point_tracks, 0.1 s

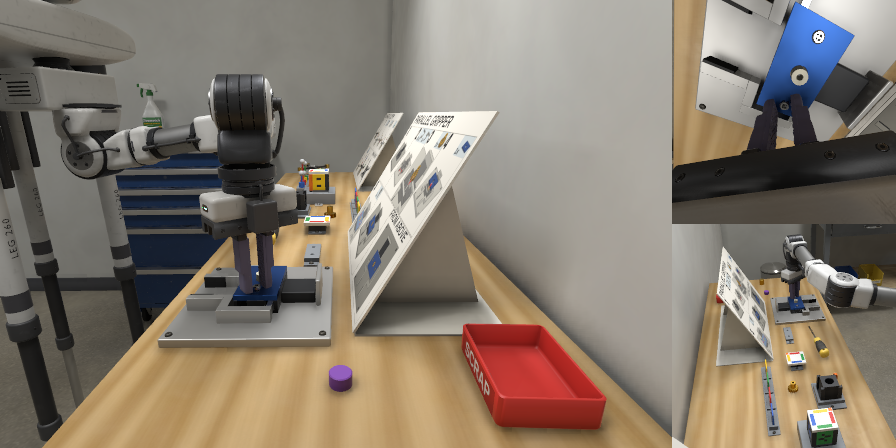R -107 75 506, 1 96 27, 80 -17 57, 17. Base. Camera 1065, -1 -96 -28
0: (248.1, 190.2, 0.473)
1: (241.7, 282.7, 0.495)
2: (267.3, 275.6, 0.516)
base: (0.000, 0.000, 0.000)

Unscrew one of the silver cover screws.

0: (248.0, 189.8, 0.473)
1: (247.6, 280.7, 0.500)
2: (261.5, 276.8, 0.511)
